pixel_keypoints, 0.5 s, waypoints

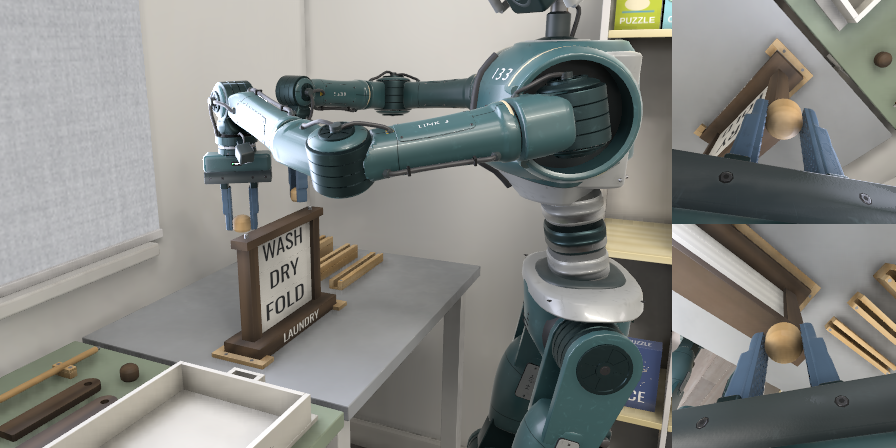R -78 -62 1363, 2 96 27, -39 -25 89, 31. L -163 -3 1143, 3 97 26, -100 4 -5, 31. Base. Camera 560, -2 -96 -26

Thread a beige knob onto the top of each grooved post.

R469370508474459510467452506 L404394524396496524421494524 B500500500
